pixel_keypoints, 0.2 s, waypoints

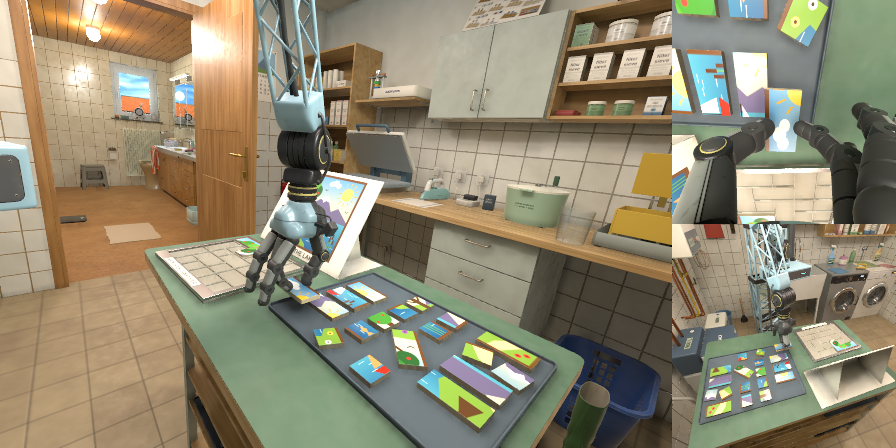R -83 119 666, -8 96 26, -76 10 -64, 24, tips 0 -24 176, 30 95 176, 0 23 178, -30 95 176. Base. Camera 363, 8 -96 -26

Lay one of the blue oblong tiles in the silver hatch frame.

R459487565461561554450565570t500507498i500499500m500487496r500499500 B500500500
